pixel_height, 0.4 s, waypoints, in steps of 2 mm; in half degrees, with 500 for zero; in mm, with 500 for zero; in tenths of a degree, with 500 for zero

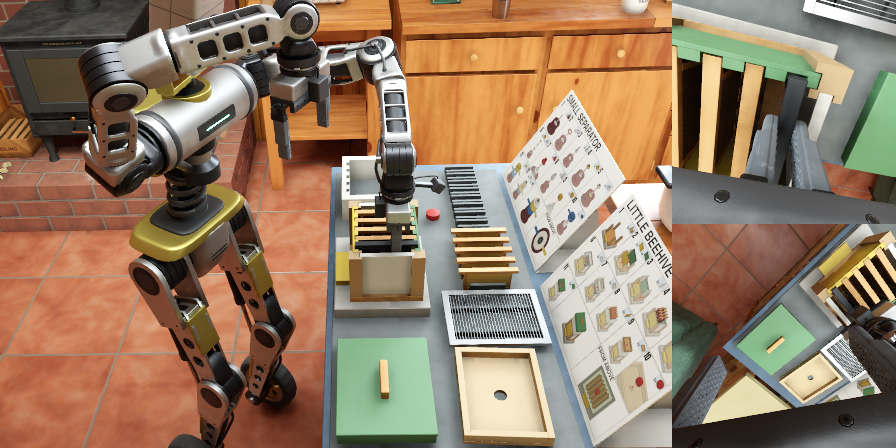R -74 570 984, 0 100 0, 51 0 86, 110. L 95 889 1075, 0 100 0, -1 0 -100, 13. Base. Camera 1877, -2 61 79, 100 4 0

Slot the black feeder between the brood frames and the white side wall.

R304134654 L395246488500500500487 B500500500
